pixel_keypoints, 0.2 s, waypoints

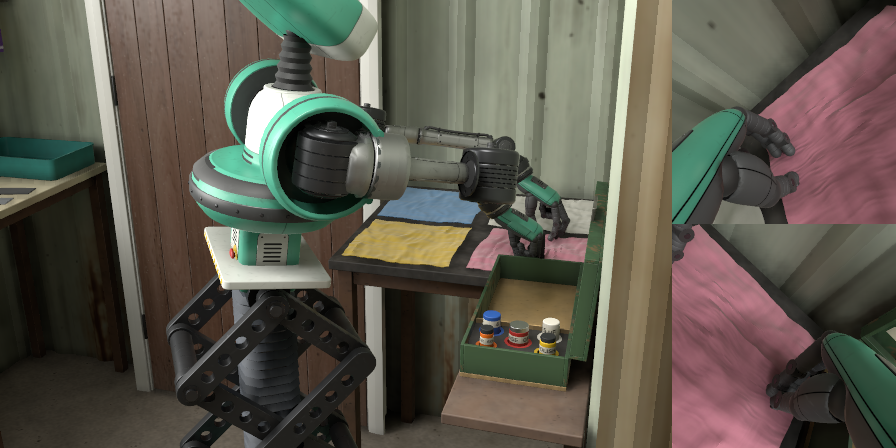R 404 88 1732, 3 94 34, 97 5 -23, 0, tips 14 42 126, 24 49 125, 7 51 126, -10 40 66, -22 39 60. L 484 21 1898, 4 94 35, -90 -12 42, 21, tips 15 -39 124, 24 -70 126, 7 -79 125, -10 -40 66, -21 -39 60. Base. Camera 1487, -3 -94 -34

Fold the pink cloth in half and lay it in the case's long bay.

R688478499681556499690557499t502518494i497493497m499494497r500500499l500500499 L706437499695508498710511500t500497500i500500500m500500500r500500500l501500499 B500500500
